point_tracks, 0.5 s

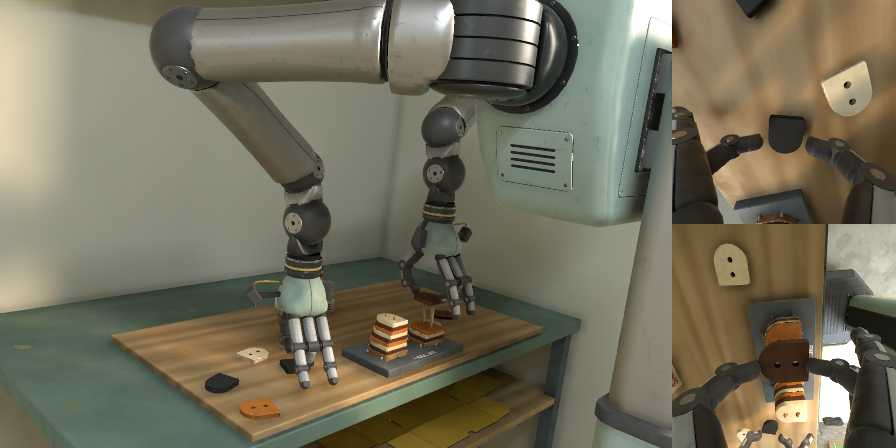R 173 137 1174, -9 98 18, 70 19 -69, 45, tips 0 -33 129, 23 78 145, 0 30 131, -23 78 145. L -66 223 1038, -9 98 19, -41 -21 89, 41, tips 0 31 129, 23 -98 133, 0 -28 131, -23 -100 132. Base. Camera 444, 10 -98 -18
0: (435.5, 233.5, 1.153)
1: (414.1, 291.7, 1.197)
2: (442.0, 301.2, 1.152)
3: (0.000, -0.033, 0.129)
4: (0.023, 0.078, 0.145)
5: (0.000, 0.030, 0.131)
6: (-0.023, 0.078, 0.145)
10: (300.5, 288.4, 1.014)
11: (288.5, 350.8, 1.065)
12: (301.6, 365.8, 1.010)
13: (0.000, 0.031, 0.129)
14: (0.023, -0.098, 0.133)
15: (0.000, -0.028, 0.131)
16: (-0.023, -0.100, 0.132)
base: (0.000, 0.000, 0.000)

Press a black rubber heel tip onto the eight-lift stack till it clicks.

0: (435.8, 236.8, 1.156)
1: (417.7, 296.1, 1.193)
2: (439.2, 303.3, 1.159)
3: (0.000, -0.022, 0.125)
5: (0.000, 0.014, 0.124)
10: (300.3, 293.0, 1.017)
11: (288.4, 355.0, 1.067)
12: (301.4, 370.1, 1.013)
13: (0.000, 0.030, 0.129)
14: (0.023, -0.102, 0.130)
15: (0.000, -0.029, 0.131)
16: (-0.023, -0.104, 0.128)
